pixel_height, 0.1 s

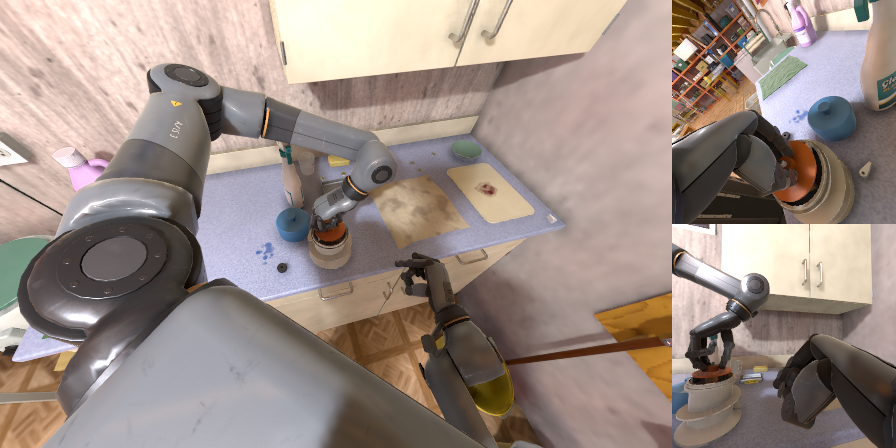R 161 505 242, -56 55 62, 30 -56 77, 0, tips 24 44 80, 23 47 124, 6 44 75, -13 40 67. L -20 501 366, 0 100 0, 96 0 26, 18, tips 17 -26 124, 25 -60 125, 6 -62 125, -13 -40 66. Base. Head 30 54. Camera 644, 0 81 59, 100 0 0

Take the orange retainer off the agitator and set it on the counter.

R400264139t500500500i500500500m500499500r500499500 L328223143500500500495t500495499i500501499m500502499r500500500 B500500500
